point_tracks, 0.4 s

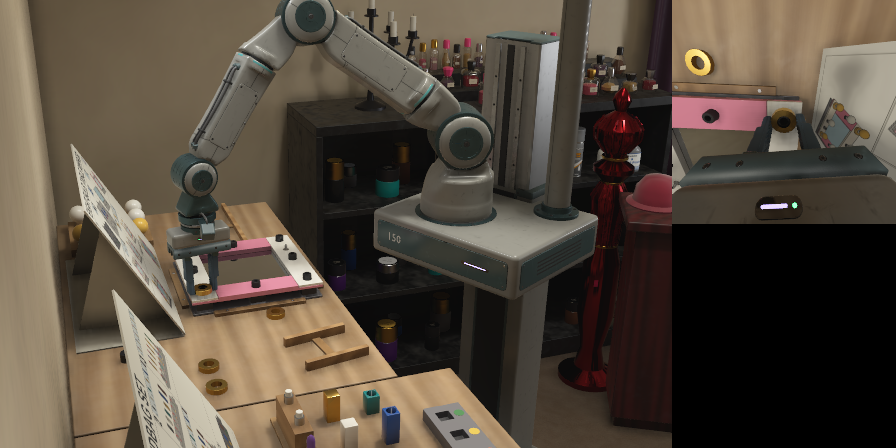R -258 118 1623, 1 93 37, -90 17 -41, 34. Base. Camera 760, 0 -93 -37
0: (196.9, 226.6, 1.579)
1: (214.5, 281.7, 1.634)
2: (187.4, 287.2, 1.612)
base: (0.000, 0.000, 0.000)

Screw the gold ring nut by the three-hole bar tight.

0: (196.2, 227.1, 1.577)
1: (210.1, 288.0, 1.609)
2: (190.1, 282.0, 1.633)
